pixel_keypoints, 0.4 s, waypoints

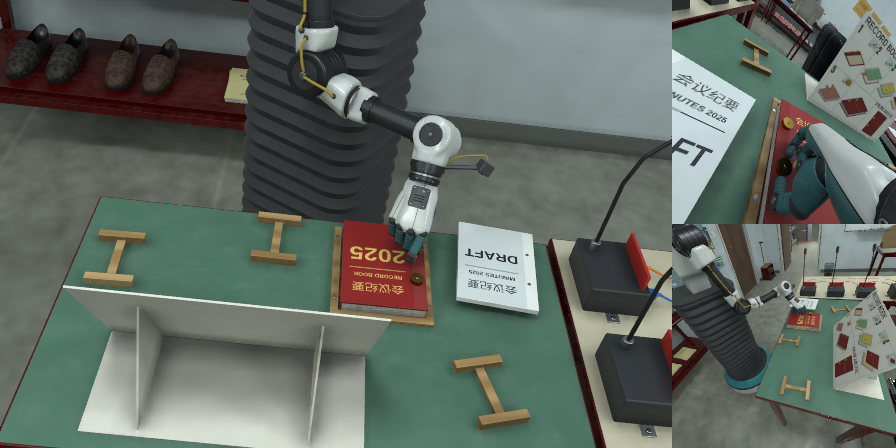R 147 54 1431, -10 75 66, -29 61 -74, 17, tips 17 24 107, 17 69 107, 7 44 63, -10 42 57, -22 41 51. Base. Camera 991, 11 -74 -66

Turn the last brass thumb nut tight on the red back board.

R586470501573533499578550502t501505500i500496501m500499511r500499509l501498508
